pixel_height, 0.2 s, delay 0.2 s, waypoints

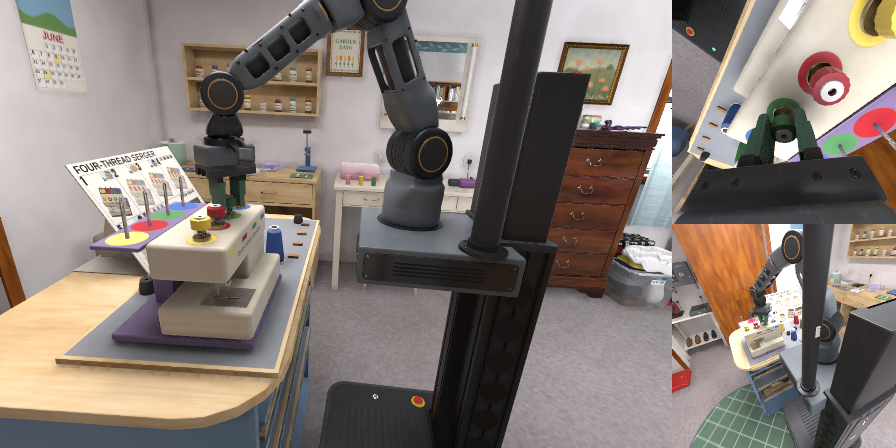R -200 171 602, 0 100 0, -70 0 -72, 27. Base. Camera 406, 2 33 94, 100 -5 0

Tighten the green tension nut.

R227198235500605500489 B500500500
